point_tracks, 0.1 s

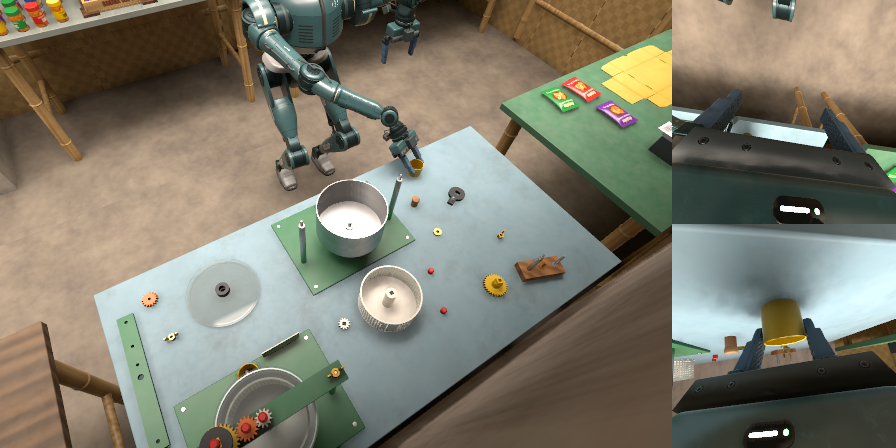R 295 -215 1381, 52 77 36, 63 -63 45, 52. L 227 -622 1378, -5 55 84, 87 -39 30, 110. Base. Camera 1061, 5 -55 -84
0: (400.0, 137.1, 1.338)
1: (409.5, 170.4, 1.365)
2: (419.9, 159.4, 1.398)
10: (402.9, 22.1, 1.277)
11: (410.8, 50.1, 1.397)
12: (381.8, 59.0, 1.358)
base: (0.000, 0.000, 0.000)

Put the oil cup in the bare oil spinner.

0: (398.7, 132.1, 1.313)
1: (408.4, 166.1, 1.340)
2: (418.9, 155.5, 1.371)
10: (402.9, 22.0, 1.277)
11: (410.8, 50.1, 1.397)
12: (381.8, 59.0, 1.358)
